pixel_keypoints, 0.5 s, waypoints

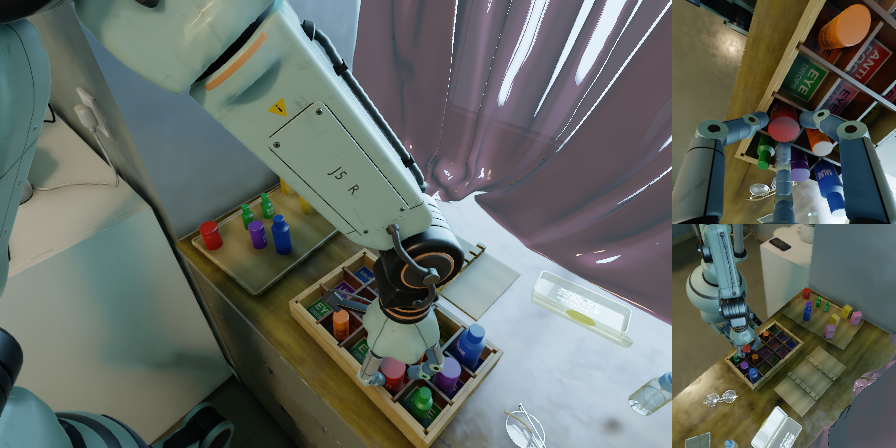R 83 202 523, 2 73 68, 76 -45 46, 41, tips 0 -29 146, 25 15 146, -25 14 147. Base. Camera 573, -3 -73 -68

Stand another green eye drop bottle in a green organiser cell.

R534551492519652495543620490t500504500i496497500m506497500 B500500500
